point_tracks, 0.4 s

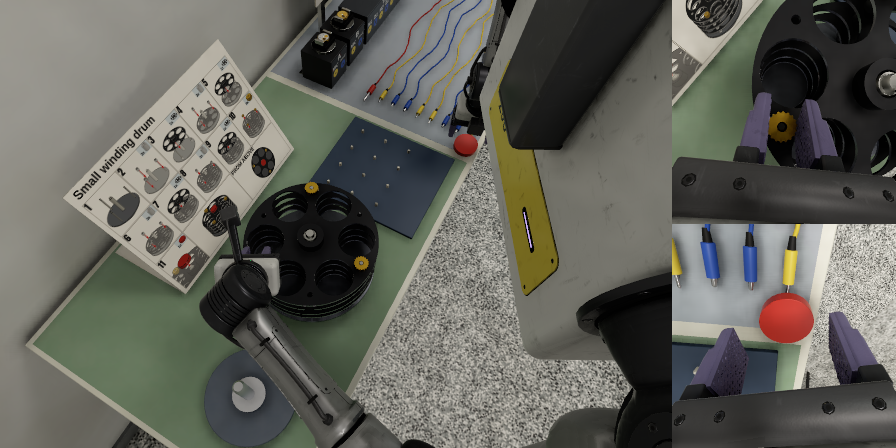R 311 -215 1035, 4 35 94, 97 22 -12, 72. L -137 61 776, -1 -25 97, 100 -2 0, 25. Base. Camera 880, -1 -46 -89
0: (483.5, 98.5, 0.923)
1: (449.6, 126.2, 1.041)
2: (489.8, 133.8, 1.029)
10: (242.5, 284.5, 0.660)
11: (268.7, 257.8, 0.776)
12: (242.9, 258.2, 0.776)
base: (0.000, 0.000, 0.000)

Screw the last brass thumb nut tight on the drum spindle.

0: (483.4, 98.8, 0.922)
1: (449.5, 126.5, 1.041)
2: (489.6, 134.1, 1.029)
10: (241.7, 276.3, 0.660)
11: (272.8, 258.6, 0.779)
12: (238.5, 259.3, 0.779)
